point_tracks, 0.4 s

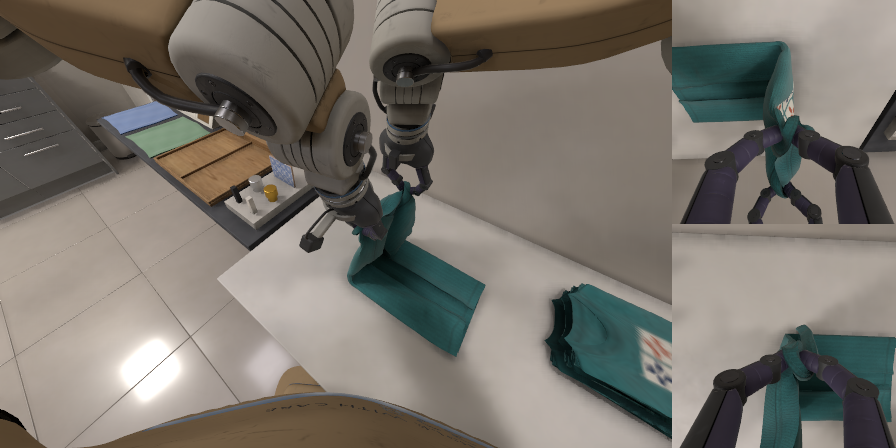R 138 -80 470, 21 41 89, 78 48 -41, 2, tips 0 1 145, 0 20 145. L 47 8 397, 26 35 90, -78 -48 41, 1, tips 0 9 145, 0 -8 145. Base. Head 5 49. Camera 496, 0 -65 -76
0: (404.5, 143.1, 0.363)
1: (396.1, 182.5, 0.474)
2: (405.4, 186.8, 0.466)
3: (0.000, 0.001, 0.145)
4: (0.000, 0.020, 0.145)
10: (347.5, 196.1, 0.289)
11: (356.7, 224.6, 0.401)
12: (366.3, 230.3, 0.392)
13: (0.000, 0.009, 0.145)
14: (0.000, -0.008, 0.145)
base: (0.000, 0.000, 0.000)
head: (0.081, 0.862)

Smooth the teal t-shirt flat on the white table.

0: (398.2, 146.9, 0.356)
1: (389.5, 189.2, 0.465)
2: (398.1, 193.3, 0.457)
3: (0.000, 0.011, 0.139)
4: (0.000, 0.005, 0.140)
10: (344.0, 201.9, 0.287)
11: (353.9, 229.6, 0.398)
12: (363.2, 235.3, 0.390)
13: (0.000, -0.002, 0.140)
14: (0.000, 0.007, 0.138)
